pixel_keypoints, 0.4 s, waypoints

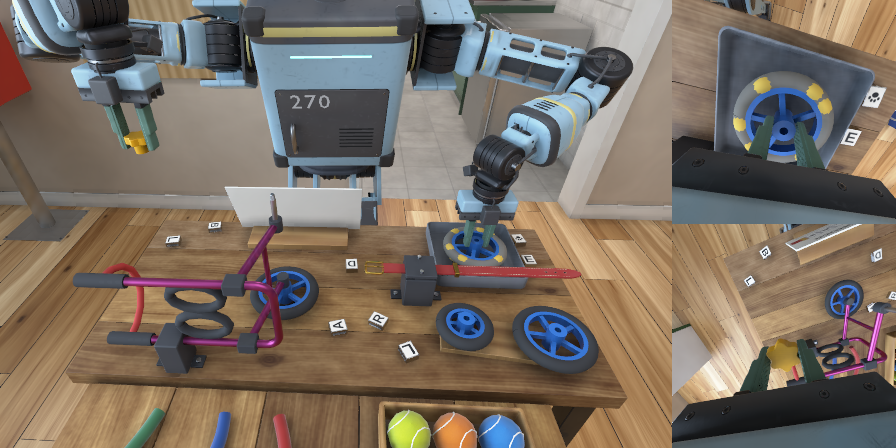R -328 -138 660, 1 80 60, 99 8 -13, 36. L 314 37 887, 1 79 61, 100 1 -3, 29. Base. Camera 1407, -1 -80 -61

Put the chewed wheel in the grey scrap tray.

R279264500298375497309375504 L648464511641530510632530509 B500500500
